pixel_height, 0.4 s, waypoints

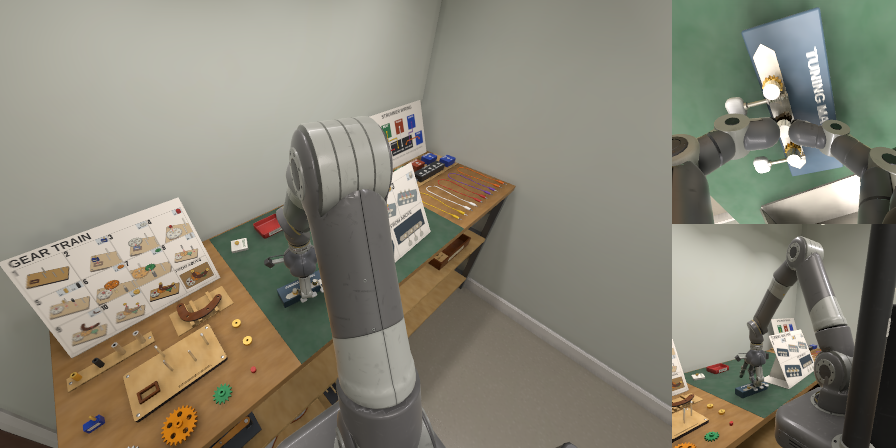R -100 718 536, 0 100 0, -22 0 97, 6, tips 0 -16 156, 30 113 166, 0 14 159, -30 113 167. Base. Camera 766, 0 65 76, 100 0 0

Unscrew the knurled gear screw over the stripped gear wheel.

R304285048500399500494t500505498i500488507m500488494r500495504 B500500500
